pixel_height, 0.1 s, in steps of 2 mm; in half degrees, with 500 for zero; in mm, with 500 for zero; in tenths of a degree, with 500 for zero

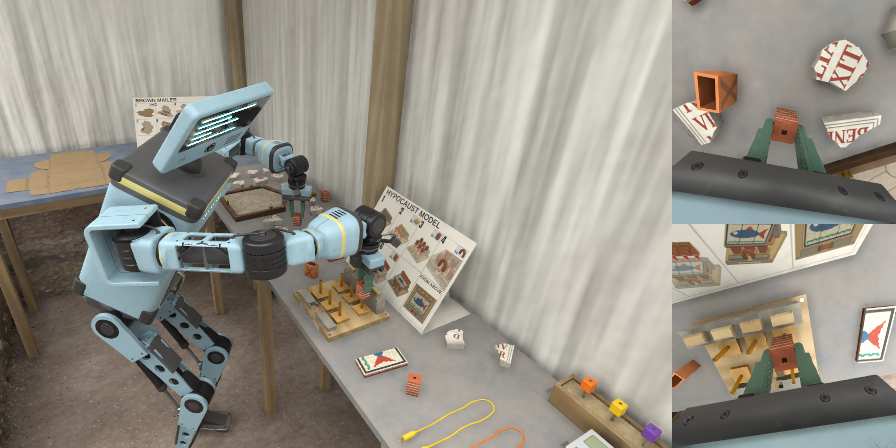R 109 774 1050, 0 100 1, 49 0 -87, 29. L -124 843 1598, 1 100 0, -99 1 13, 30. Base. Camera 1738, 2 48 88, 100 -4 0

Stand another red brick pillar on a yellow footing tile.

R362290470500500500493 L296215444500500500492 B500500500
